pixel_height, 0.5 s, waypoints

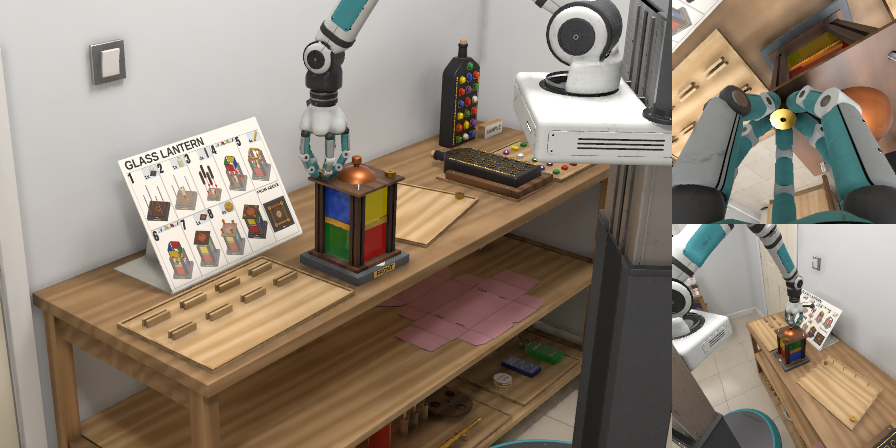R -19 762 2092, 0 100 0, 79 0 -61, 22, tips 0 -19 147, 17 -6 147, 11 15 147, -11 16 147, -18 -6 148. Base. Camera 988, 0 39 92, 100 -1 0

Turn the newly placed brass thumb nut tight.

R323169225500565500482t500512494i485505491m492489492r508489492l515505491 B500500500
